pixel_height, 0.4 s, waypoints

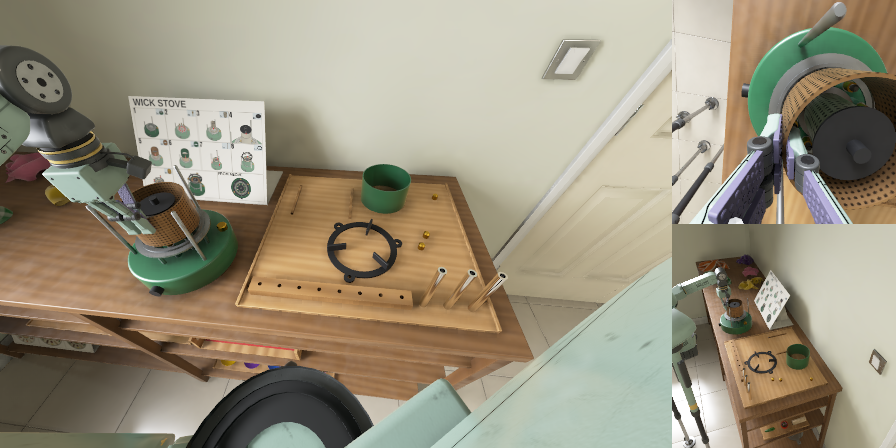R -376 327 314, -1 100 2, -7 -2 100, 3. Base. Head -28 46. Camera 507, 0 72 69, 100 0 0

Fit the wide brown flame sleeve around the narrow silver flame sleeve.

R143227170500500500497 B500500500
